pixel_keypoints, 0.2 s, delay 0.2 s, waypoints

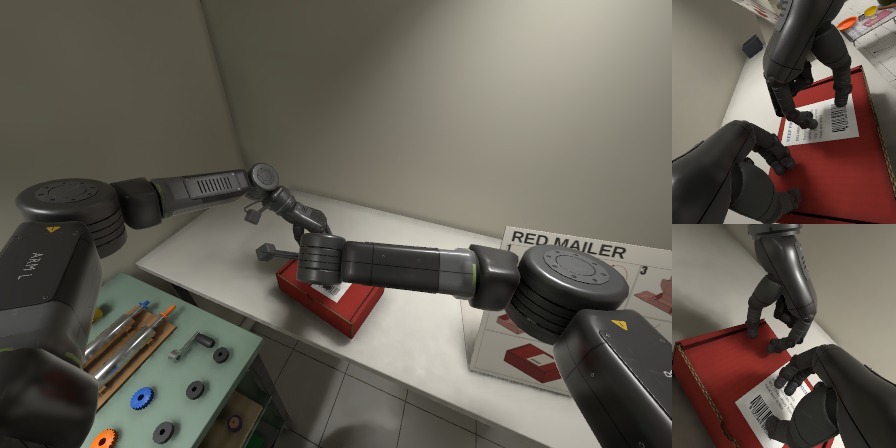R -14 120 585, 2 72 69, 18 -68 71, 31, tips 15 24 124, 24 70 125, 6 70 125, -10 41 66, -21 39 60. L -54 70 662, 10 80 59, -98 0 17, 21, tips 15 -28 125, 24 -64 125, 6 -65 126, -10 -40 66, -21 -39 60. Base. Head 16 38. Camera 1388, -1 -76 -65

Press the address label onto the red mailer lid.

R492528522492591525496568515t500500500i500499500m500499500r500500499l500500500 L471486505472541503484541505t501499499i500500500m500501498r500500500l500500500 B500500500
